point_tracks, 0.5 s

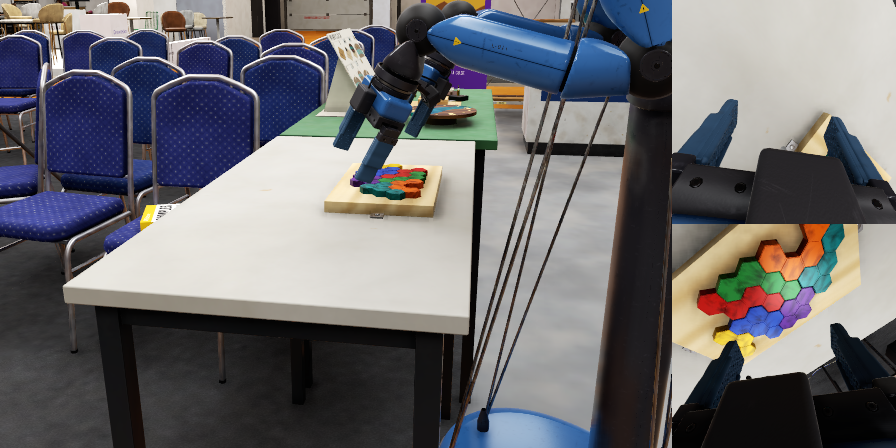R 134 -194 1366, -45 87 21, -46 -3 -89, 94. L 29 -107 1104, -43 80 42, -33 -57 75, 94. Base. Camera 379, -1 -95 -31
0: (431.4, 69.3, 1.341)
1: (412.9, 129.1, 1.416)
2: (391.2, 120.2, 1.315)
10: (388.0, 90.4, 1.054)
11: (341.2, 139.4, 1.147)
12: (365.9, 174.8, 1.061)
base: (0.000, 0.000, 0.000)

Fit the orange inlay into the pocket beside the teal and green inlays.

done
